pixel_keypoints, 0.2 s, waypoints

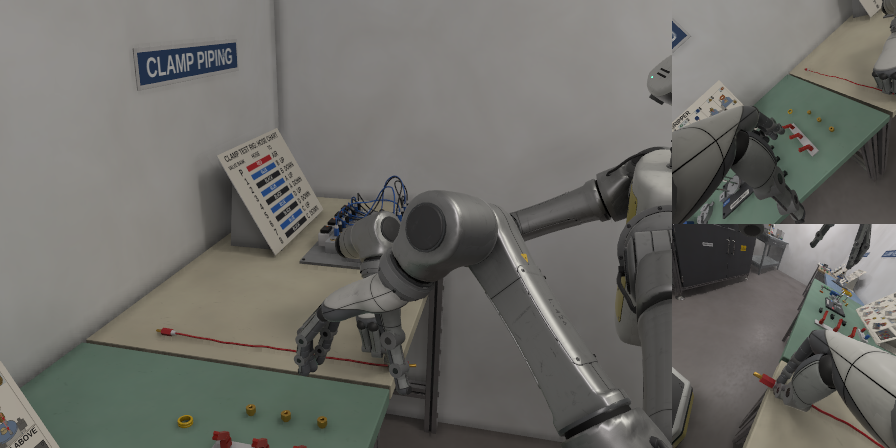R 98 244 1129, 17 95 26, -29 30 -91, 0, tips 17 42 133, 18 56 133, 7 47 74, -11 44 66. L 29 180 776, 1 95 32, 89 13 -43, 104, tips 9 10 133, 25 -112 135, 7 -113 135, -11 -113 131. Base. Camera 1469, -1 -95 -32

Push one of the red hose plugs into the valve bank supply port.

R549611497560698497559706497t499500500i499502501m500500505r500500505 L522582500 B500500500
